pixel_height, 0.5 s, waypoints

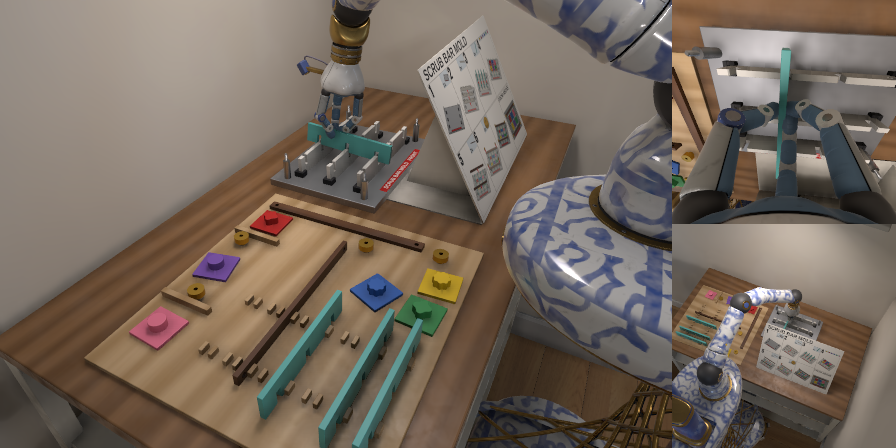R -5 434 935, -13 99 -2, 82 12 57, 3, tips 0 -12 146, 9 3 146, 2 7 141. Base. Camera 522, -1 59 81, 100 2 0

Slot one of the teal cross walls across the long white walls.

R336136075500500500526t500527482i464485468m518481479 B500500500
